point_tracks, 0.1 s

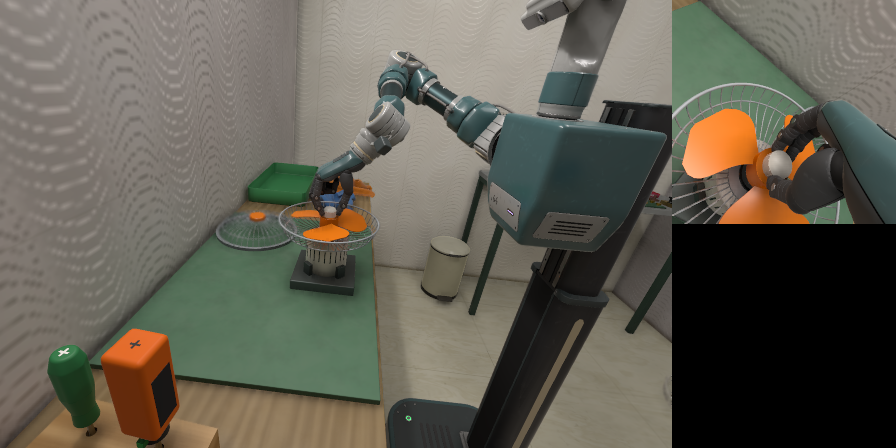R -12 -33 727, -8 91 41, -100 -8 -2, 20, tips 14 30 124, 24 66 125, 6 64 125, -10 40 64, -21 40 57. Base. Camera 464, 8 -91 -42
0: (334.1, 156.8, 0.678)
1: (338.4, 209.3, 0.728)
2: (321.1, 207.8, 0.727)
3: (0.014, 0.030, 0.124)
4: (0.024, 0.066, 0.125)
5: (0.006, 0.064, 0.125)
6: (-0.010, 0.040, 0.064)
7: (-0.021, 0.040, 0.057)
base: (0.000, 0.000, 0.000)

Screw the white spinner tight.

0: (333.8, 157.1, 0.678)
1: (334.1, 210.2, 0.722)
2: (324.7, 207.5, 0.732)
3: (0.019, 0.061, 0.111)
4: (0.022, 0.049, 0.120)
5: (0.005, 0.049, 0.118)
6: (-0.010, 0.040, 0.061)
7: (-0.021, 0.040, 0.056)
